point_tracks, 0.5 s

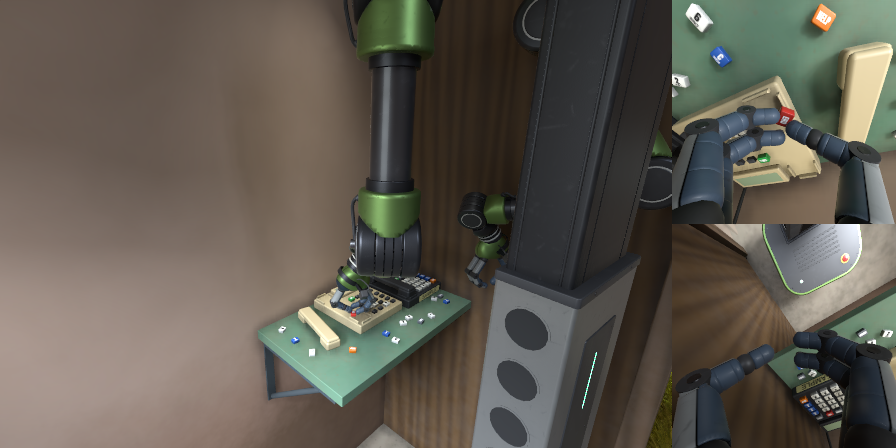R 427 173 991, 1 95 30, -97 8 -25, 18, tips 0 -18 130, 12 17 131, -12 17 130. L 48 247 989, 2 89 45, -97 12 -20, 2, tips 0 10 129, 12 -13 131, -12 -5 129. Base. Camera 1392, 0 -95 -30
0: (491.3, 244.4, 0.955)
1: (491.8, 283.4, 0.996)
2: (480.1, 285.1, 0.986)
3: (0.000, -0.018, 0.130)
4: (0.012, 0.017, 0.131)
5: (-0.012, 0.017, 0.130)
10: (352.0, 275.8, 0.935)
11: (348.1, 311.5, 0.987)
12: (355.6, 310.1, 0.991)
13: (0.000, 0.010, 0.129)
14: (0.012, -0.013, 0.131)
15: (-0.012, -0.005, 0.129)
base: (0.000, 0.000, 0.000)

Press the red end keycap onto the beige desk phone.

0: (491.4, 244.5, 0.955)
1: (491.9, 283.4, 0.996)
2: (480.2, 285.1, 0.986)
3: (0.000, -0.019, 0.130)
5: (-0.012, 0.017, 0.131)
10: (358.7, 256.0, 1.076)
11: (359.5, 287.7, 1.130)
12: (365.3, 288.7, 1.122)
13: (0.000, 0.007, 0.127)
14: (0.012, -0.007, 0.128)
